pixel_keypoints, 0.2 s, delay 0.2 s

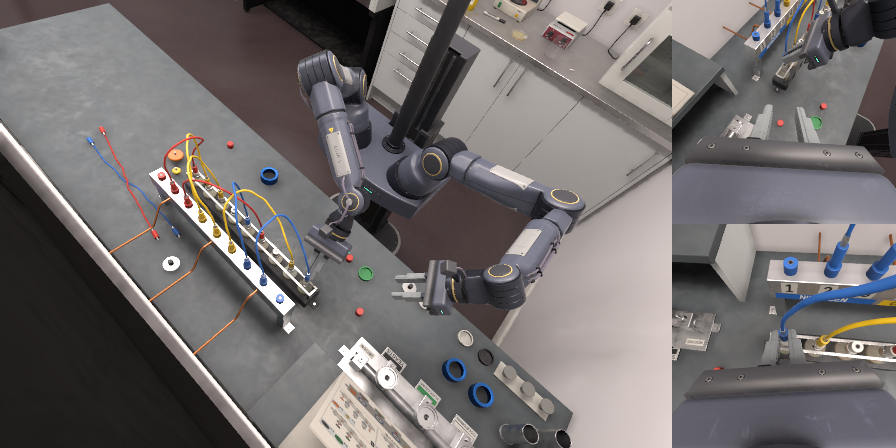R -67 128 891, -50 83 26, -82 -55 15, 11. L 147 147 793, -80 12 59, 29 -79 55, 32. Base. Camera 956, 18 -52 -84

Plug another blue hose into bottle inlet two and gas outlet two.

R496517508476576505471569503 L613592500 B500500500
